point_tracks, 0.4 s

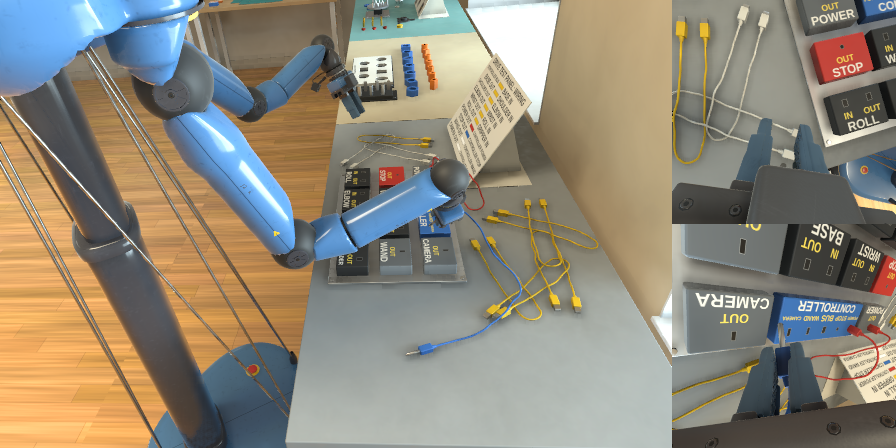R 242 -18 1107, 12 30 94, -38 -86 33, 15. L 69 -358 1512, 49 82 29, -49 54 -69, 25. Base. Camera 807, -9 -80 -60
0: (443.1, 197.1, 0.993)
1: (441.8, 221.7, 1.101)
2: (435.1, 208.9, 1.112)
10: (338.0, 77.0, 1.477)
11: (353.3, 113.7, 1.497)
12: (359.6, 108.5, 1.527)
base: (0.000, 0.000, 0.000)

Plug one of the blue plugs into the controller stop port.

0: (442.4, 168.9, 1.053)
1: (441.5, 189.0, 1.165)
2: (434.6, 184.8, 1.170)
10: (338.0, 77.0, 1.477)
11: (353.3, 113.7, 1.497)
12: (359.7, 108.5, 1.527)
